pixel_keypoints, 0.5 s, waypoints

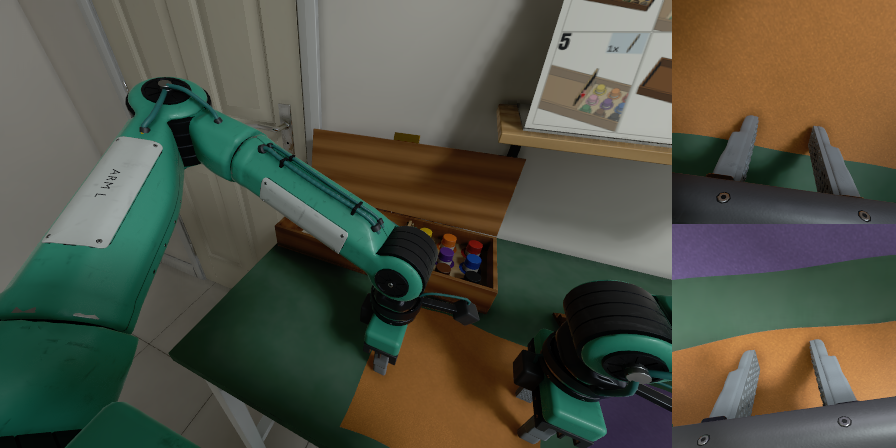R 273 269 385, 1 81 59, -43 54 -73, 44. L 83 216 456, 0 81 58, -44 52 -73, 44. Base. Head 22 36. Camera 462, 0 -81 -59

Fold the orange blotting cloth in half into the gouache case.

R728723511685749510689819511 L556626509541717508553669507 B500500499
